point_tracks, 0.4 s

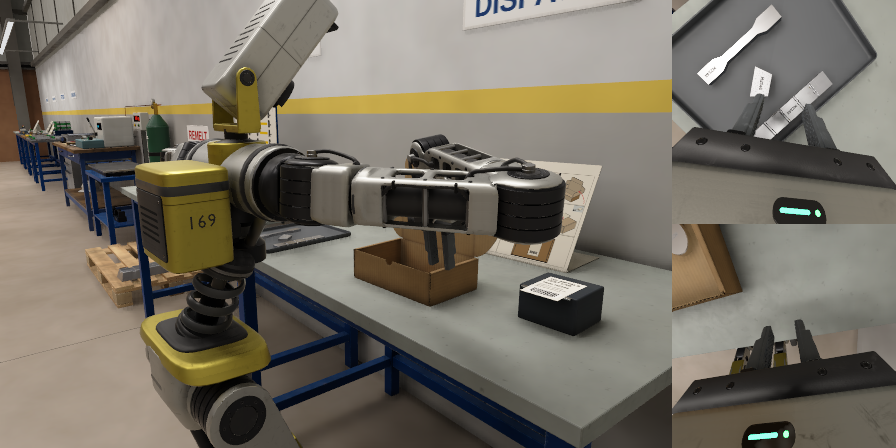R 202 70 951, 16 93 32, 60 17 -78, 30. L -140 -14 1603, 14 77 63, 96 5 -27, 53. Base. Camera 431, -2 -97 -23
0: (434.5, 199.9, 0.912)
1: (430.5, 256.4, 0.971)
2: (450.4, 262.4, 0.932)
10: (283.9, 188.4, 1.527)
11: (302.2, 219.0, 1.593)
12: (281.0, 218.1, 1.613)
base: (0.000, 0.000, 0.000)

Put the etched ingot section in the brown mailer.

0: (434.5, 199.9, 0.912)
1: (430.6, 256.4, 0.971)
2: (450.4, 262.4, 0.932)
10: (275.9, 189.0, 1.566)
11: (293.5, 218.5, 1.635)
12: (272.5, 217.8, 1.651)
